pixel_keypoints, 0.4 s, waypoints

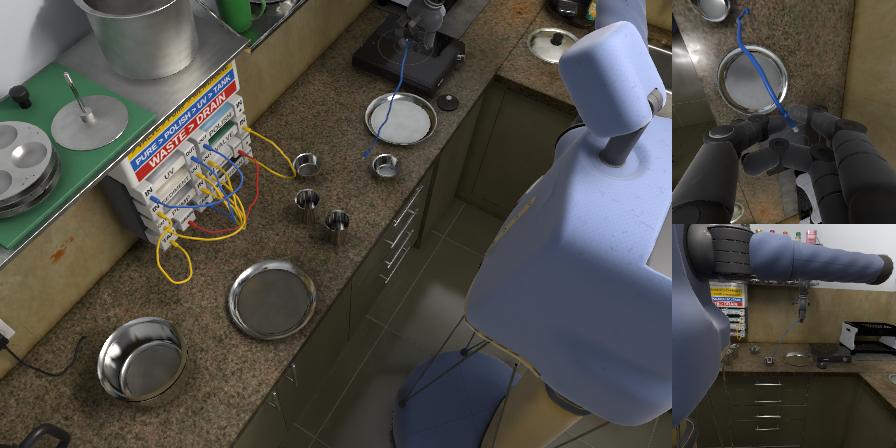R 227 -556 1774, -23 35 91, -70 -70 10, 0, tips 0 -8 169, 15 14 176, -15 -25 119. Base. Camera 1502, 0 -55 -83

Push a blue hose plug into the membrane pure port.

R606179463592230460586223460t500512493i500482493m500499500 B500500500
